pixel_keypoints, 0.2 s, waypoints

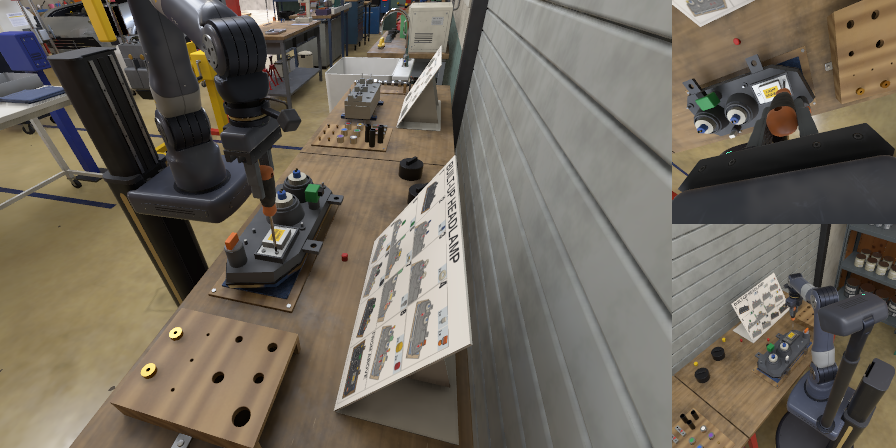R -132 -70 572, 3 78 63, -28 61 -74, 32. Base. Camera 1417, -3 -78 -63

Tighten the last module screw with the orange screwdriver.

R415344501427437481428445521 B500500500
